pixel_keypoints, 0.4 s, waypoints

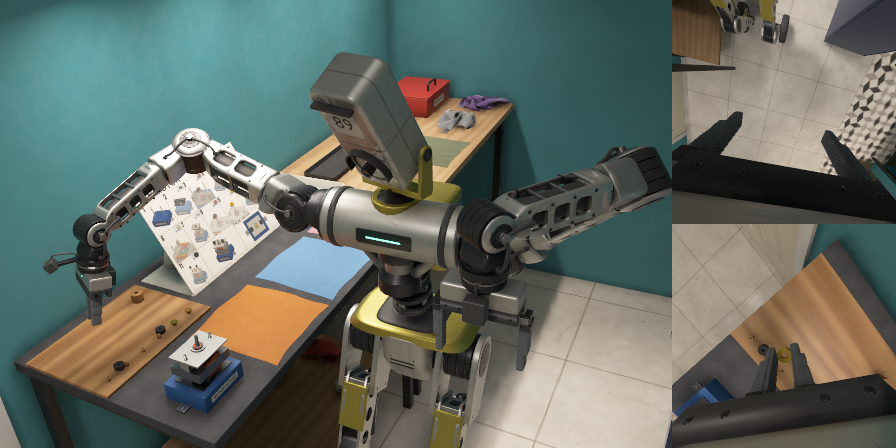R -541 207 1465, -11 92 36, -57 -36 74, 19. L 213 186 967, 7 88 47, 88 17 -44, 110. Base. Camera 970, -7 -88 -47

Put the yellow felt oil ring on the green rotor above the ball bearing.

R307554449314636450305628444 L645585500 B500500500
